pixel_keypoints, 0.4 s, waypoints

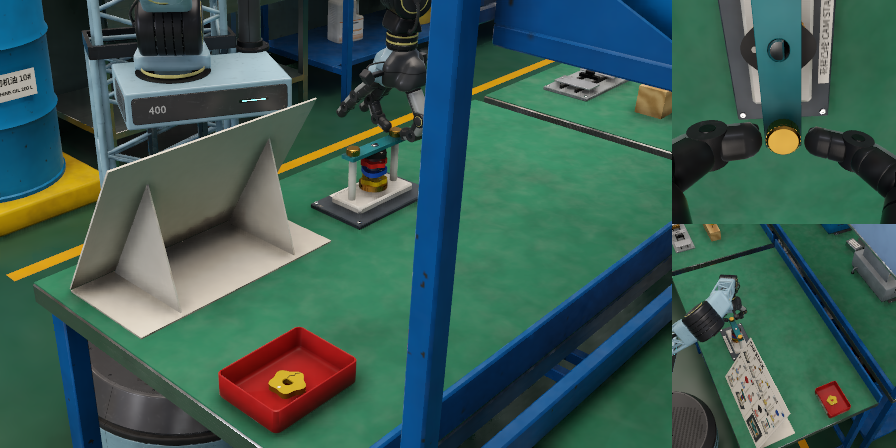R 117 -178 1740, -3 87 49, -66 -39 64, 31, tips 0 -28 157, 30 125 157, 0 26 160, -30 122 159. Base. Camera 1640, 2 -88 -47

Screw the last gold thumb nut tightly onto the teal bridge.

R561276502571366508543361494t500500500i500499501m500500500r500503497 B500500500
